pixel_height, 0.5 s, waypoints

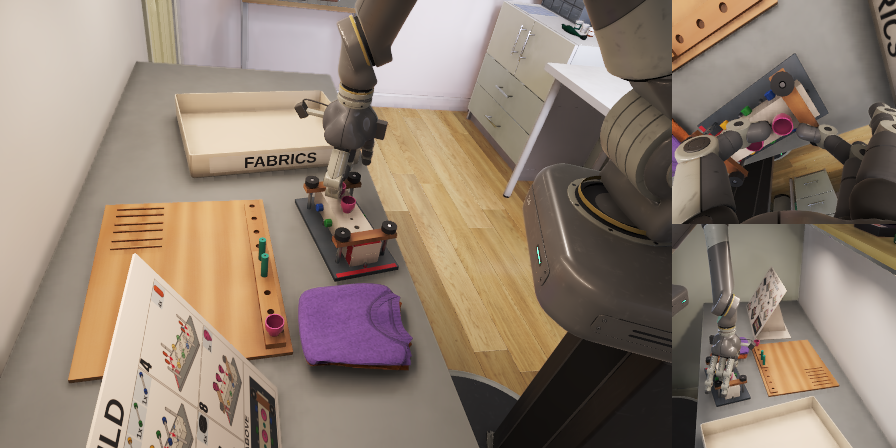R 75 502 751, -1 100 2, 27 -2 96, 31, tips 0 -28 158, 30 113 166, 0 26 161, -30 111 168. Camera 588, 9 62 78, 99 -14 0

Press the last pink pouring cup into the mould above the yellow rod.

R339180094500500500499t500501500i500511492m500500500r500513490
